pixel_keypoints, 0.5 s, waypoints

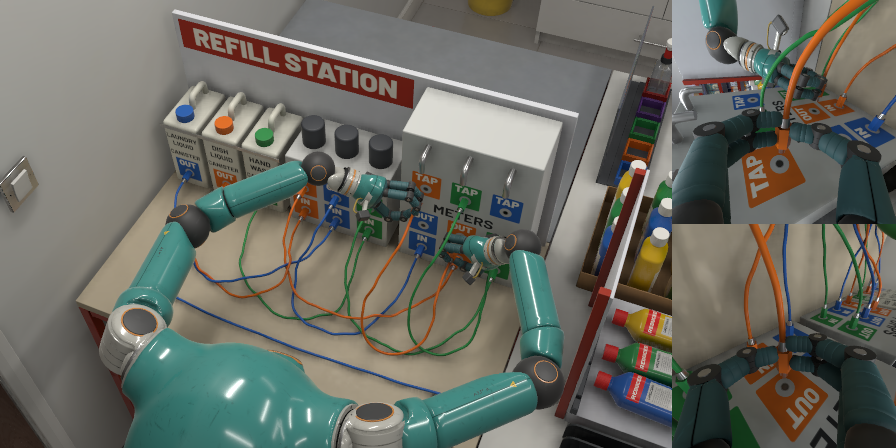R 256 76 1872, -50 13 85, -72 -62 -33, 7, tips 0 -13 130, 12 9 130, -12 13 130. L 175 -27 1796, 91 38 18, -36 48 80, 7, tips 0 13 129, 12 -9 131, -12 -14 131. Base. Camera 1623, -3 -64 -77

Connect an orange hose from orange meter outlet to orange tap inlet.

R648534504616547503610539504t500526477i500479485m500475484 L532439506579477502583470505t500474479i500524482m500524484 B500500500
